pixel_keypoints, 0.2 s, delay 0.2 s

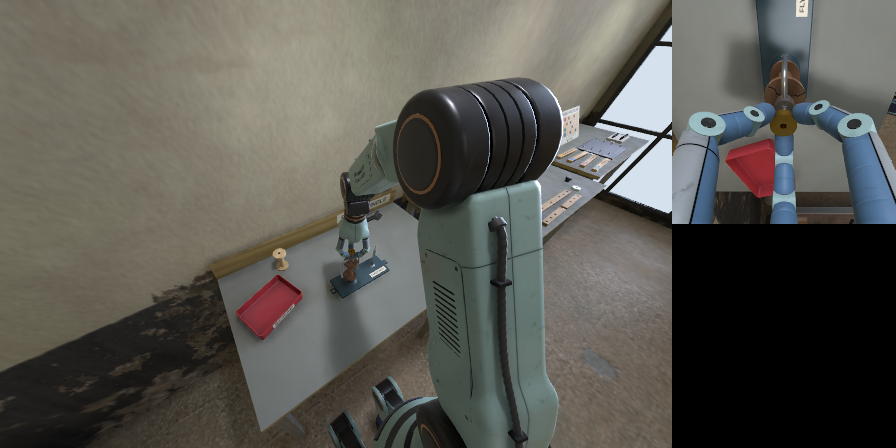R 50 89 720, -1 73 69, 3 69 -73, 18, tips 0 -17 146, 14 8 146, -14 8 146. Base. Head -32 43. Camera 735, 0 -73 -68

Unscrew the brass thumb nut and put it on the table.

R527509439522543447521552463t500512495i484492491m518491490 B500500500 E500500
